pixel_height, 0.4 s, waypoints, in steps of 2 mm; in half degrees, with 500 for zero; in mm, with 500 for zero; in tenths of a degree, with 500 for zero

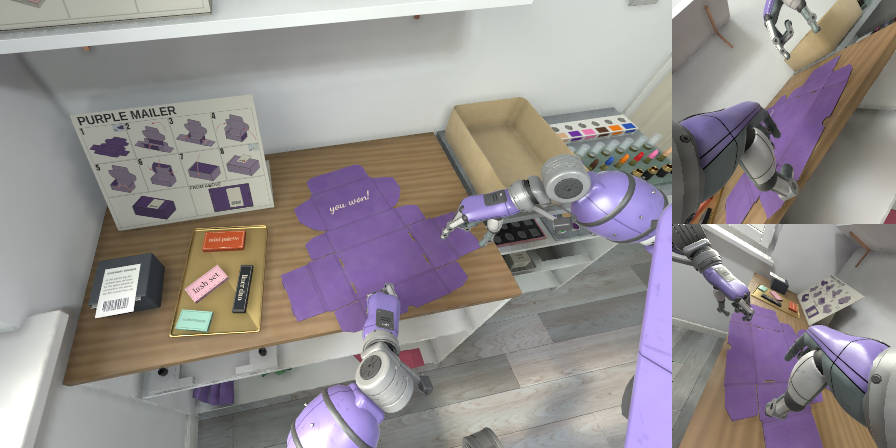R 285 625 397, -12 99 -8, -98 -11 15, 50, tips 15 2 125, 15 90 126, 6 44 75, -10 40 66. L 93 713 259, -11 92 37, -23 33 -91, 29, tips 16 -16 107, 16 -77 107, 6 -44 75, -10 -40 66. Base. Camera 1548, 0 82 57, 100 0 0

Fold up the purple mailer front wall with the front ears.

R450238470511476487499t500501500m500500500r500500500 L377311418500500500499t500500500i500500500m500500500r500500500
